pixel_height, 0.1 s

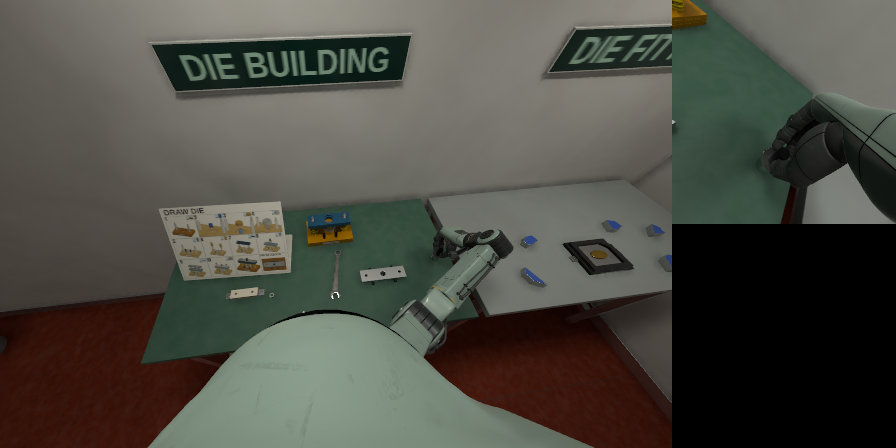R 422 777 470, 0 100 0, -14 0 99, 13, tips 20 38 149, 31 71 151, 8 70 150, -14 48 80. Base. Head -6 52. Camera 846, 0 79 61, 100 0 0

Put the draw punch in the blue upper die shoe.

R440250069500500500487t500502499i499498498m500496499r500500499 B500500500
